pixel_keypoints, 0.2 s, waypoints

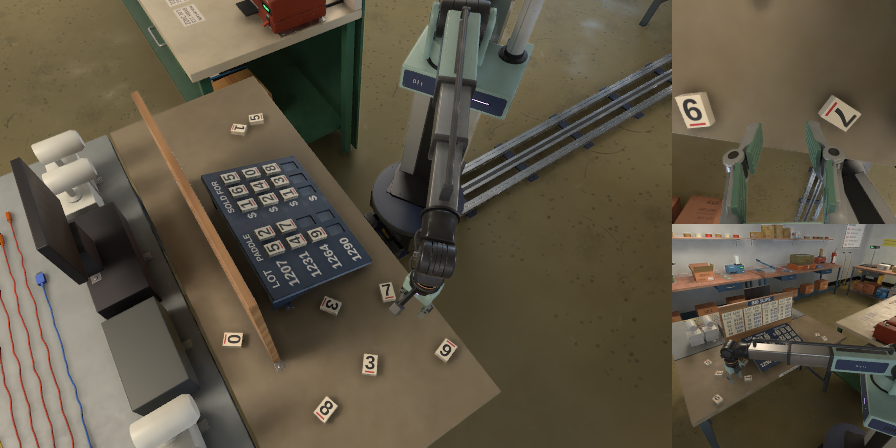R 190 197 1080, -5 55 83, -71 -60 36, 46. Base. Camera 1100, 0 -53 -85

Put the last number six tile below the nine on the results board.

R608622475608665478586637478 B500500500
